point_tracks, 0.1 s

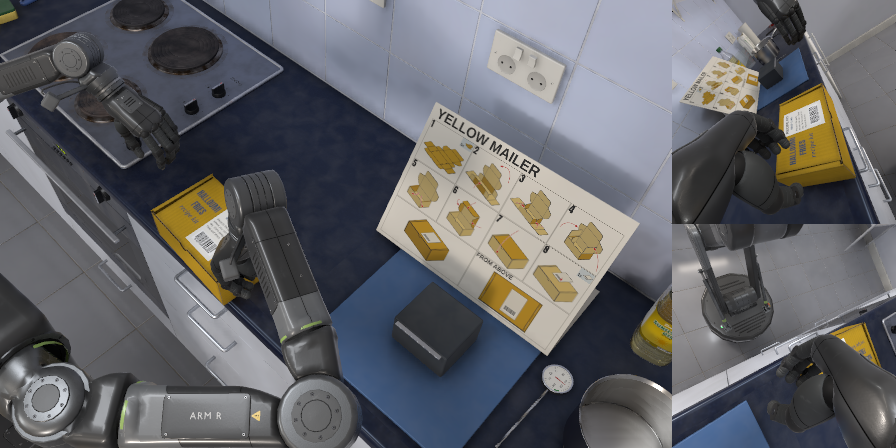R -129 106 1057, 40 63 67, -88 8 46, 30, tips 15 24 124, 21 70 125, 4 70 125, -12 71 122, -27 72 109. L -358 -130 1253, 11 66 74, -85 -33 42, 46, tips 15 -16 124, 21 -78 125, 4 -78 126, -12 -78 122, -27 -80 109. Base. Camera 1108, 1 -61 -80
0: (217.8, 243.7, 0.977)
1: (269.1, 287.6, 1.046)
2: (243.5, 288.6, 1.069)
3: (0.015, 0.024, 0.124)
4: (0.021, 0.070, 0.125)
5: (0.004, 0.070, 0.125)
6: (-0.012, 0.071, 0.122)
7: (-0.027, 0.072, 0.109)
10: (128.1, 106.6, 1.164)
11: (137.6, 151.1, 1.267)
12: (162.4, 160.8, 1.239)
13: (0.015, -0.016, 0.124)
14: (0.021, -0.078, 0.125)
15: (0.004, -0.078, 0.126)
16: (-0.012, -0.078, 0.122)
17: (-0.027, -0.080, 0.109)
base: (0.000, 0.000, 0.000)

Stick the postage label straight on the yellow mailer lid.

0: (217.6, 243.5, 0.978)
1: (269.0, 287.4, 1.046)
2: (243.2, 288.4, 1.069)
3: (0.015, 0.025, 0.124)
6: (-0.012, 0.071, 0.121)
10: (113.9, 89.1, 1.181)
11: (125.5, 135.2, 1.283)
12: (150.8, 142.6, 1.256)
